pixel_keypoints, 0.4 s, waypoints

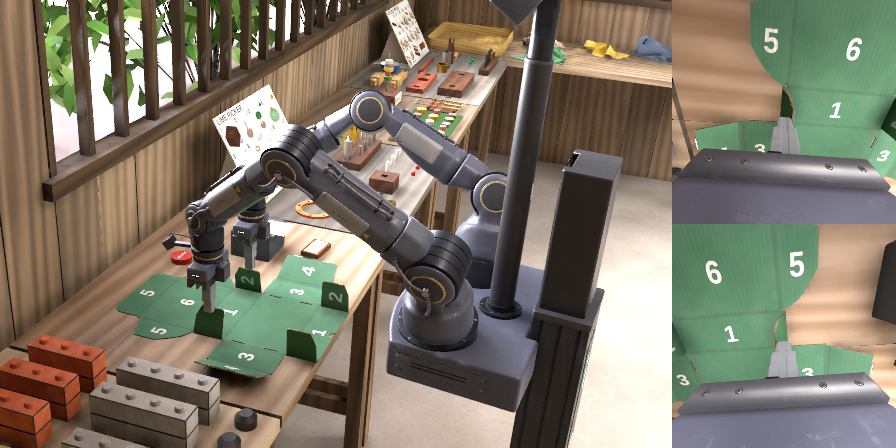R -208 96 2021, -6 92 40, 31 -36 88, 0. L -278 180 1831, -5 89 45, 32 -41 85, 0. Base. Camera 1030, 6 -90 -42

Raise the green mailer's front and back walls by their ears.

R416477500414547502417542501 L370540491373609492368618488 B500500500
